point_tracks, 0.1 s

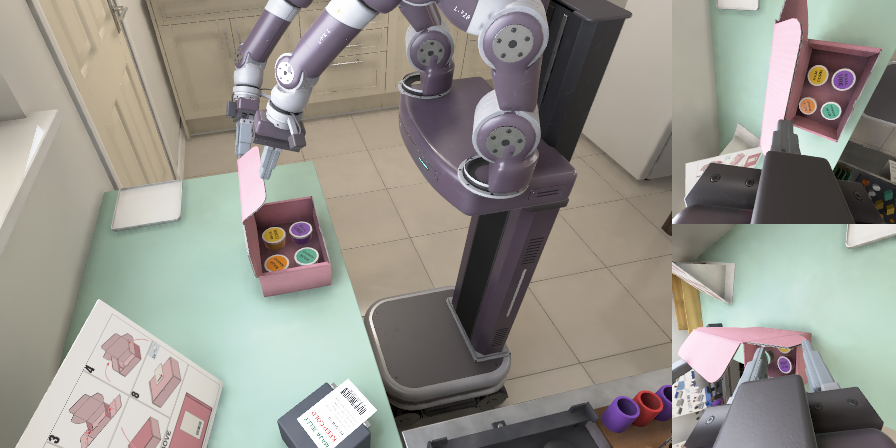R -233 -182 1120, -10 99 7, -34 -9 94, 50. L -147 -111 938, -35 73 58, 91 13 38, 0. Base. Camera 833, -3 -73 -68
0: (245.6, 101.1, 1.112)
1: (243.7, 149.0, 1.087)
2: (239.6, 150.6, 1.153)
10: (280.5, 120.2, 0.869)
11: (269.0, 170.9, 0.942)
12: (259.7, 169.2, 0.934)
base: (0.000, 0.000, 0.000)

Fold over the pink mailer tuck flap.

0: (244.9, 101.4, 1.112)
1: (243.1, 149.3, 1.087)
2: (239.0, 150.9, 1.153)
10: (287.4, 132.7, 0.890)
11: (276.1, 181.4, 0.964)
12: (267.1, 179.8, 0.957)
